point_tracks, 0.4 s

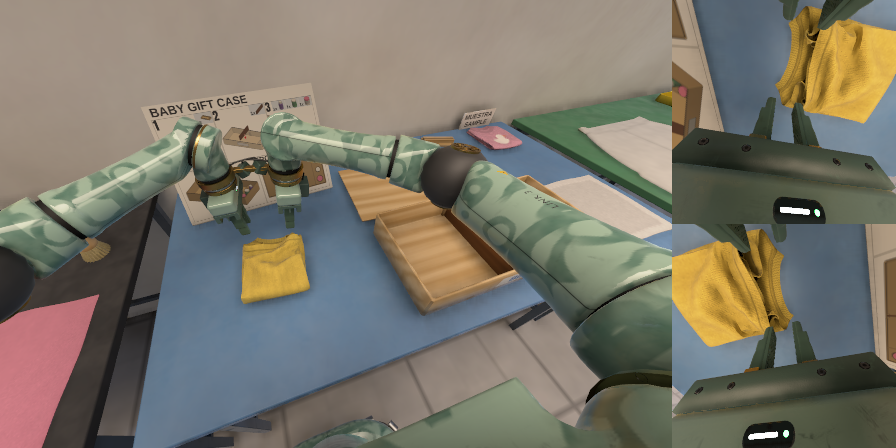R -113 -14 575, -9 67 74, -23 -73 64, 24. L -215 1 558, 8 63 77, 22 74 -64, 24. Base. Head -18 48. Camera 494, 0 -67 -74
0: (285.3, 177.1, 0.487)
1: (289.3, 224.1, 0.561)
2: (287.4, 210.9, 0.590)
10: (220.5, 184.9, 0.466)
11: (243.4, 230.7, 0.544)
12: (243.9, 216.7, 0.572)
base: (0.000, 0.000, 0.000)
head: (-0.313, 0.837)

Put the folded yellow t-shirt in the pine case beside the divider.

0: (287.3, 194.2, 0.431)
1: (290.6, 242.2, 0.509)
2: (288.2, 225.0, 0.537)
10: (214.0, 203.7, 0.410)
11: (241.6, 249.5, 0.493)
12: (241.9, 231.3, 0.521)
base: (0.000, 0.000, -0.001)
